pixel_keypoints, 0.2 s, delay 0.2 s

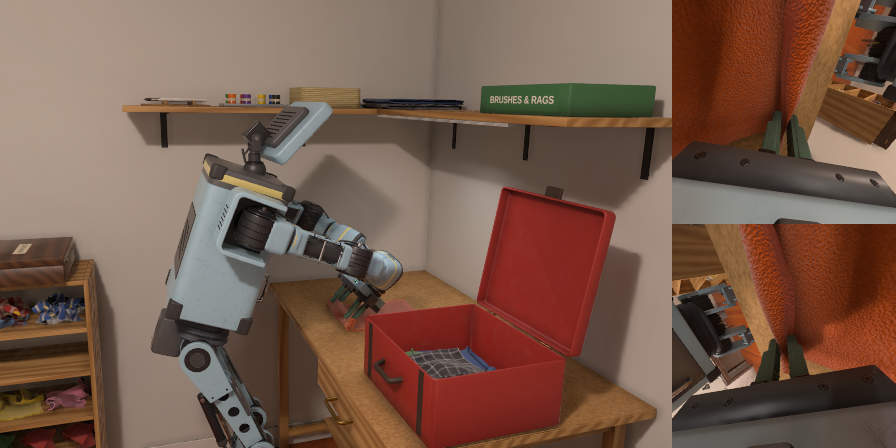R 47 323 2005, -67 74 -4, 69 64 33, 12. L -2 289 2175, -67 74 -4, -69 -64 -34, 10. Base. Camera 767, 2 -98 -21

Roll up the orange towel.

R538603502511638502516644501 L522582501498614502501618500 B500500500
